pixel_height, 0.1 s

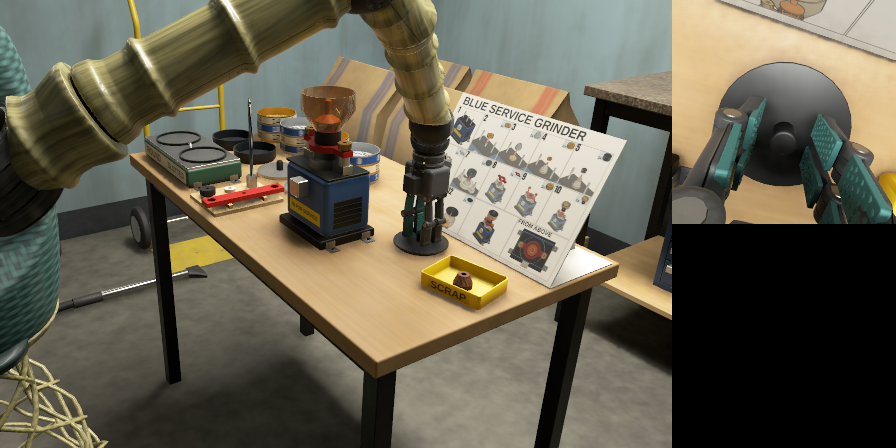R 192 578 1245, 0 100 0, 57 0 -82, 42. Base. Camera 611, 1 41 91, 100 -2 0

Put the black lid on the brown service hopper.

R421230033500500500471 B500500500
